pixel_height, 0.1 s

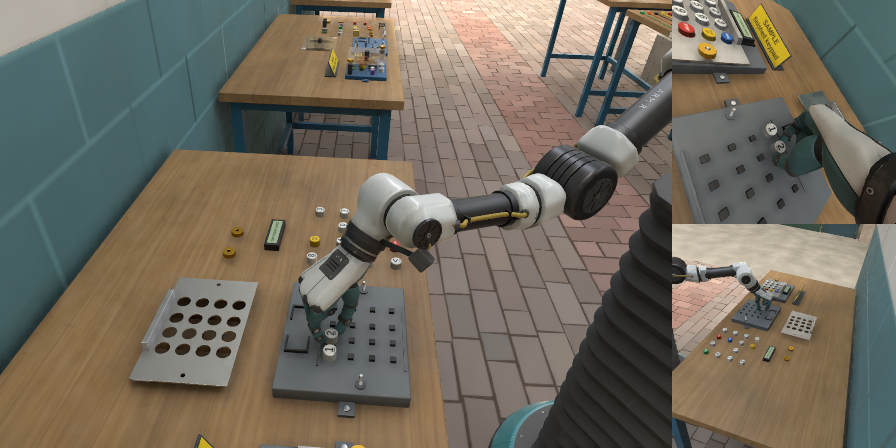R 4 566 513, 0 100 0, -84 0 -54, 9, tips 16 30 124, 16 62 125, 7 45 62, -10 43 56, -22 42 51. Base. Camera 608, 1 58 82, 100 -2 0

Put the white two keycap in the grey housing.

R329328047500500500505t500496500i500504500m500500500r500500500l500500500
